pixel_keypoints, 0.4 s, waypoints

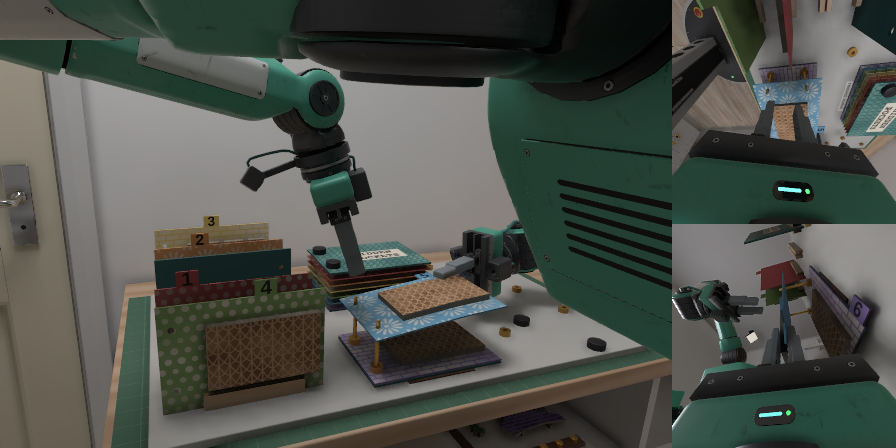R 165 86 738, -80 21 -57, 6 96 27, 11. L 24 48 629, 28 92 27, -4 -27 96, 28. Base. Camera 1211, 2 -97 -26

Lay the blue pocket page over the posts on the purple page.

R652556501604576503605599501 L491423500 B500500500
